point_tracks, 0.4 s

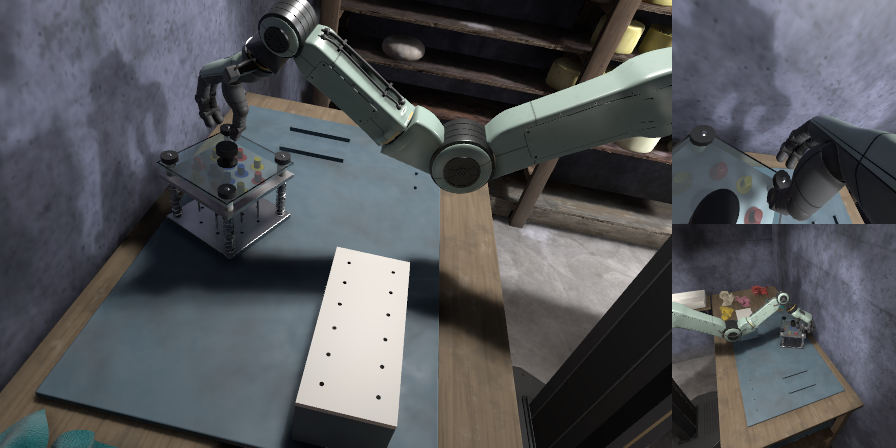R -214 -190 855, -17 71 69, -74 -55 38, 41, tips 20 26 148, 31 86 150, 9 86 149, -13 48 80. Base. Camera 1493, 12 -75 -66
0: (223.2, 63.9, 0.773)
1: (233.6, 131.1, 0.844)
2: (213.2, 116.2, 0.867)
3: (0.020, 0.026, 0.148)
4: (0.031, 0.086, 0.150)
5: (0.009, 0.086, 0.149)
6: (-0.013, 0.048, 0.080)
base: (0.000, 0.000, 0.000)

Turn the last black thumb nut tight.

0: (225.7, 63.7, 0.776)
1: (239.1, 128.7, 0.854)
2: (209.2, 119.6, 0.857)
3: (0.020, 0.025, 0.148)
6: (-0.013, 0.048, 0.079)
